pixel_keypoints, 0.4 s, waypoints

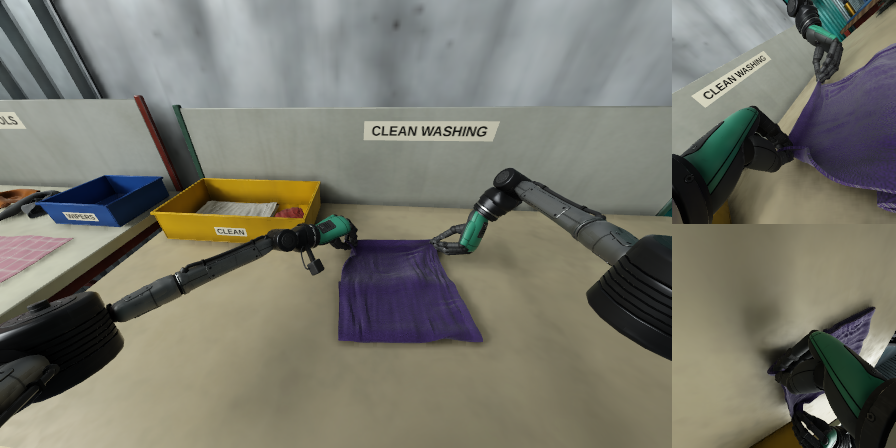R 290 50 635, -63 17 75, 6 98 -17, 0, tips 14 41 124, 23 50 126, 3 50 126, -13 47 122, -28 49 110. L 45 56 641, 44 45 78, -70 71 -1, 0, tips 13 -36 125, 19 -52 126, 4 -50 126, -13 -47 122, -28 -49 110. Base. Head 6 24. Camera 1267, -2 -83 -56

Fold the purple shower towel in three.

R654514471603518475604529474t503521491i497486494m501495498r500500500l500501500 L495498475513530477516525476t504476490i500514494m500507496r500500500l500500500 B500500500
